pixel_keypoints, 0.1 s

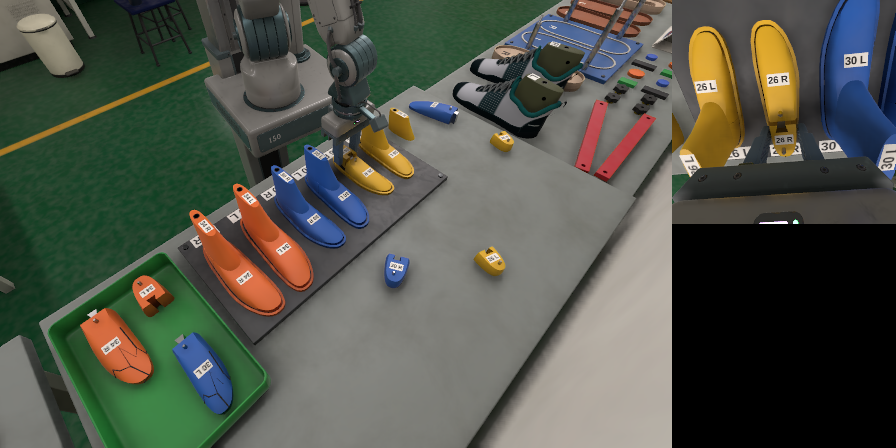R 23 -162 769, -3 56 83, -72 56 -40, 38. Base. Camera 563, -1 -59 -81

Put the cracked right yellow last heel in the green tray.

R512327499517386496502400501 B500500500
